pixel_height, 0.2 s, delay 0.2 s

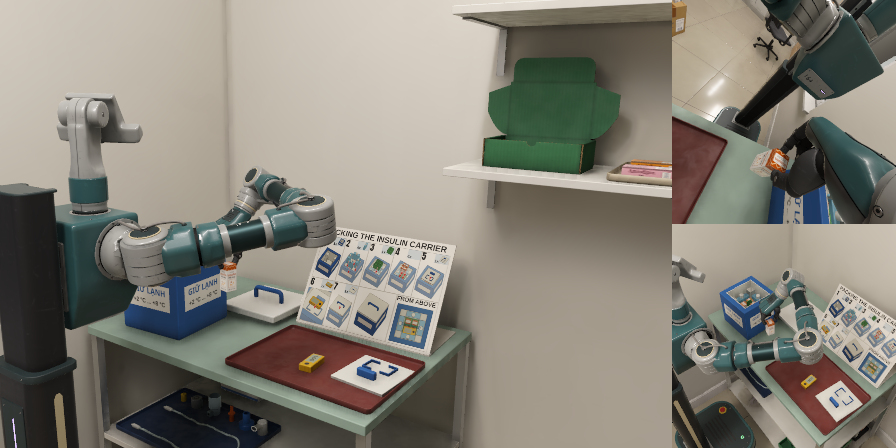R -268 441 1477, -8 99 7, -70 0 -71, 15, tips 15 26 124, 15 66 125, 6 45 64, -10 42 58, -22 41 53. Base. Camera 677, 0 22 98, 100 -2 0

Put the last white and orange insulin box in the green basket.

R204236288500488500485t501507499i501492498m500500500r500500500l501499501 B500500500
